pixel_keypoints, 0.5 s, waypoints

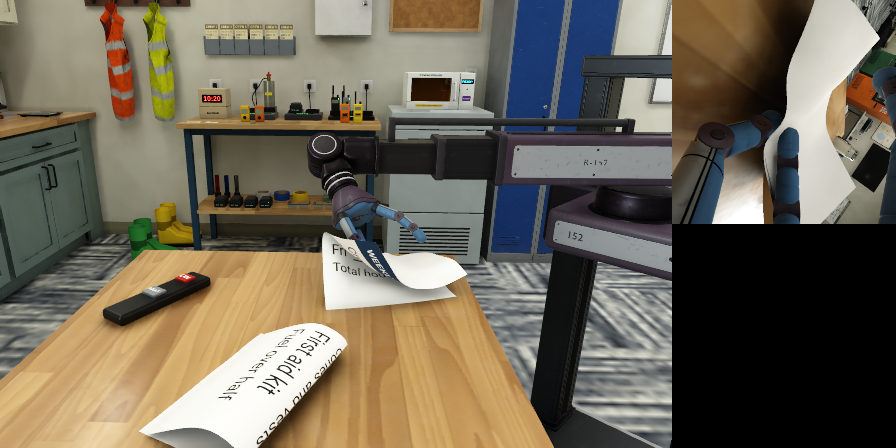R 75 61 862, 40 79 -46, 12 -54 -83, 51, tips 0 -10 148, 70 40 147, -6 8 147. Camera 1260, 1 -95 -31

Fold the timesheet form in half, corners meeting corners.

R514454492539547490546518494t500503499i500500500m499497500
